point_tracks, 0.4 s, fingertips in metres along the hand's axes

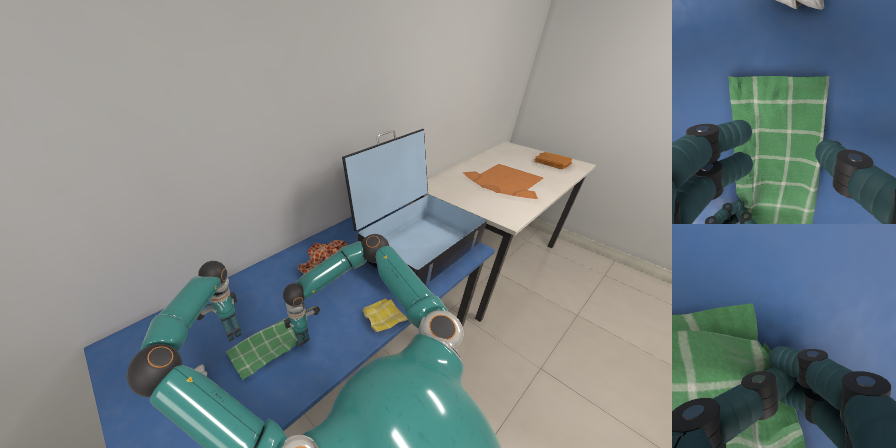R -129 418 1162, 2 82 57, 53 48 -70, 0, tips 0 -1 144, 12 -1 146, -12 2 146. L -335 330 1017, 1 82 57, -59 -45 67, 40, tips 0 29 146, 12 -28 146, -12 -28 147. Base. Camera 1011, -1 -83 -56
0: (296.4, 317.0, 1.093)
1: (298.1, 336.8, 1.169)
2: (300.6, 340.8, 1.155)
3 thumb: (0.000, -0.001, 0.144)
4 index: (0.012, -0.001, 0.146)
5 middle: (-0.012, 0.002, 0.146)
10: (220.8, 301.3, 0.949)
11: (225.5, 321.2, 1.037)
12: (232.5, 333.8, 0.997)
13 thumb: (0.000, 0.029, 0.146)
14 index: (0.012, -0.028, 0.146)
15 middle: (-0.012, -0.028, 0.147)
base: (0.000, 0.000, 0.000)

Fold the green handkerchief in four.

0: (292.9, 305.3, 1.089)
1: (293.8, 324.6, 1.169)
2: (296.3, 328.6, 1.156)
3 thumb: (0.000, 0.025, 0.125)
4 index: (0.012, -0.023, 0.131)
5 middle: (-0.012, -0.021, 0.132)
10: (220.7, 301.2, 0.949)
11: (225.5, 321.2, 1.037)
12: (232.4, 333.8, 0.997)
